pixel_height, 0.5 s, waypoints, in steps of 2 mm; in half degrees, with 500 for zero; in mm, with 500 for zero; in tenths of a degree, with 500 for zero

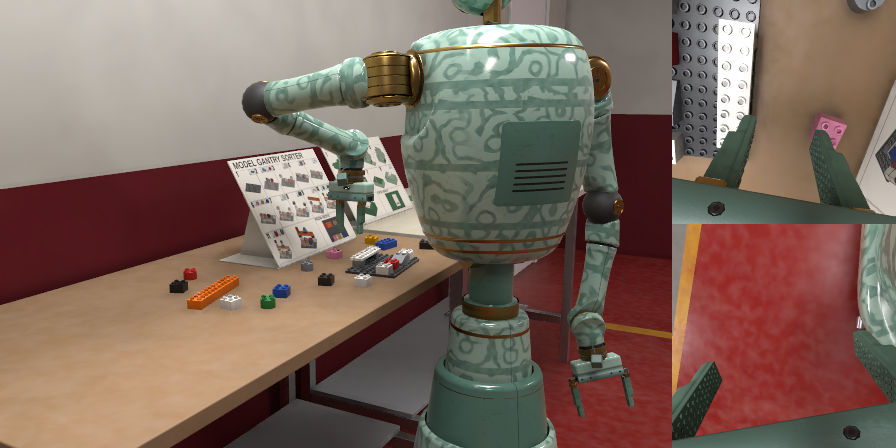R 651 763 1584, 21 96 -20, -98 21 -1, 110. L 34 354 1770, -3 100 -6, -86 1 50, 46. Base. Camera 1301, 0 19 98, 100 1 0

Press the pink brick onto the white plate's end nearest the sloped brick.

R604406269 L333235460506511496500
